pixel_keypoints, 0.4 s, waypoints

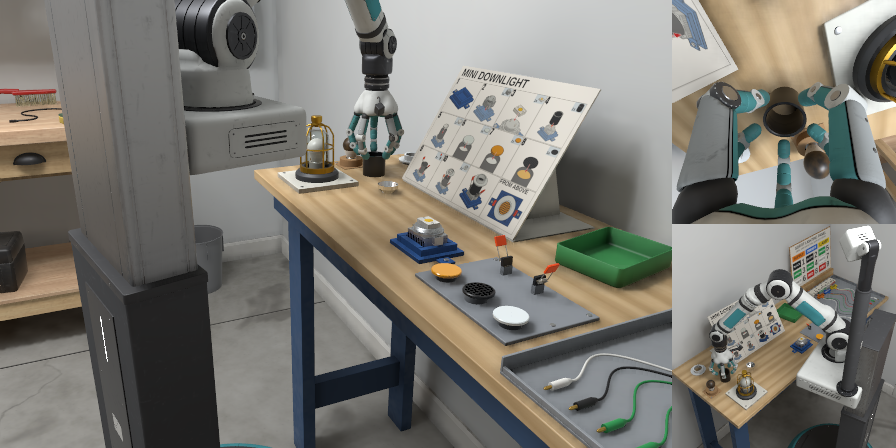R 96 -182 1442, 0 94 35, -60 -29 75, 64, tips 0 -40 146, 38 -12 146, 23 32 147, -24 32 146, -37 -12 147. Base. Camera 405, 0 -93 -36

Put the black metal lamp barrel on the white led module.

R538324503549402501526391504t500500500i499499500m500500500r501500500l500500500 B500500500
